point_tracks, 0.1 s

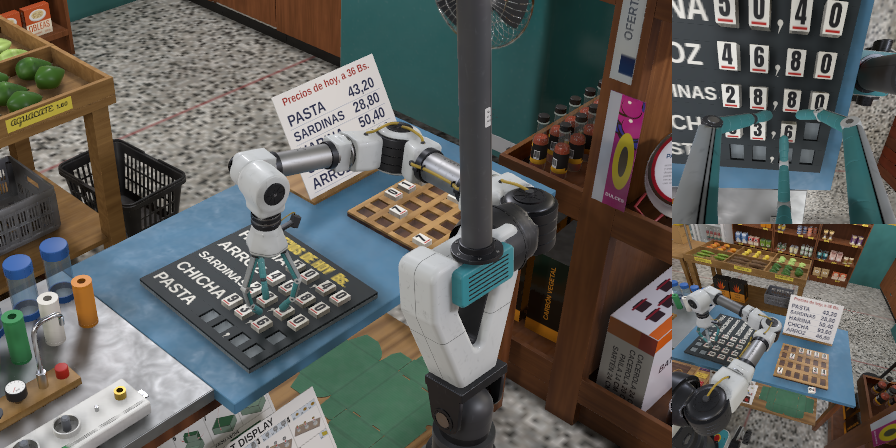R -140 166 2087, -1 82 57, 30 54 -78, 42, tips 0 -27 199, 24 14 200, -24 14 199. Base. Camera 1383, 1 -82 -57
0: (266.4, 256.3, 2.019)
1: (264.5, 293.6, 2.111)
2: (271.8, 311.5, 2.063)
3: (0.000, -0.027, 0.199)
4: (0.024, 0.014, 0.200)
5: (-0.024, 0.014, 0.199)
base: (0.000, 0.000, 0.000)

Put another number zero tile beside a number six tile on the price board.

0: (288.5, 236.0, 2.074)
1: (283.0, 273.9, 2.164)
2: (296.5, 289.3, 2.121)
5: (-0.024, 0.014, 0.200)
